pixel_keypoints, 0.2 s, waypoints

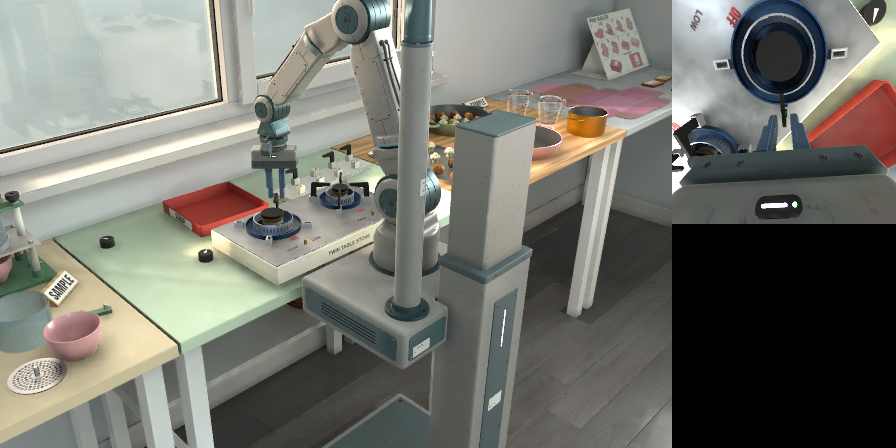R -152 -80 1700, 1 91 42, -100 -1 4, 18. Base. Camera 795, -1 -90 -44

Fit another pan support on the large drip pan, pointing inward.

R440367505450434505436434506 B500500500
